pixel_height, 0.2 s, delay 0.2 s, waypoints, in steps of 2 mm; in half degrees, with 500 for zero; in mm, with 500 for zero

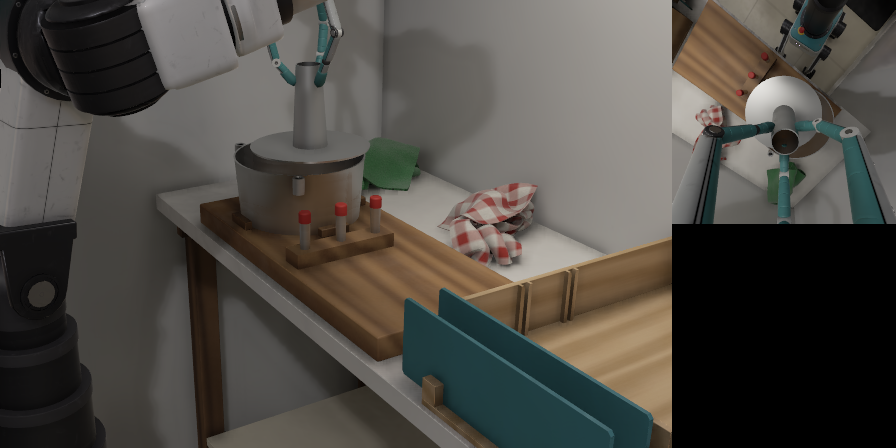R -39 305 1351, 0 100 -1, -64 1 77, 34, tips 0 -22 198, 20 13 199, -21 13 199. Camera 1333, 0 37 93, 100 0 0

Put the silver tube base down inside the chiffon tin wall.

R298078509501500500486t500531488i458475478m543475478
